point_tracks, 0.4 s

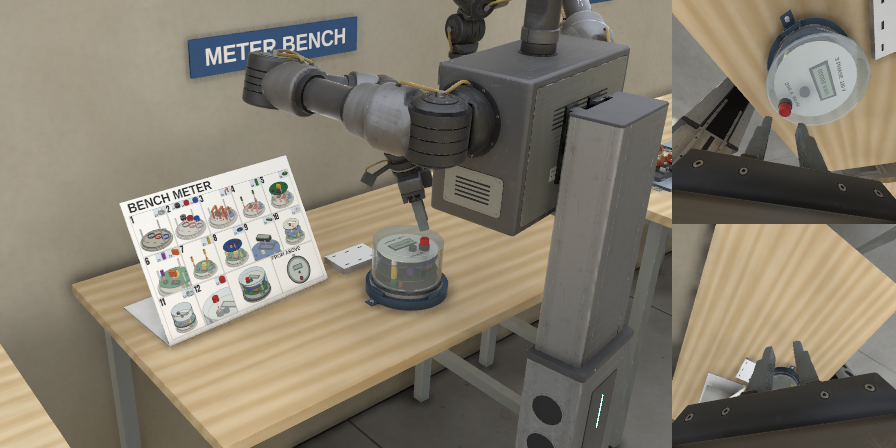R 305 -279 1913, -1 90 43, 99 7 -12, 26. L 185 -7 1633, 31 86 41, 5 -44 90, 34. Base. Camera 893, 1 -90 -43
0: (461.0, 63.8, 1.862)
1: (447.6, 111.0, 1.916)
2: (466.3, 112.0, 1.910)
10: (406.7, 169.5, 1.584)
11: (421.1, 214.1, 1.657)
12: (422.4, 225.1, 1.609)
base: (0.000, 0.000, 0.000)

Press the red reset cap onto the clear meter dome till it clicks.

0: (461.1, 63.8, 1.862)
1: (447.6, 111.0, 1.916)
2: (466.3, 112.0, 1.910)
10: (390.7, 165.0, 1.564)
11: (403.8, 211.1, 1.637)
12: (404.6, 222.0, 1.589)
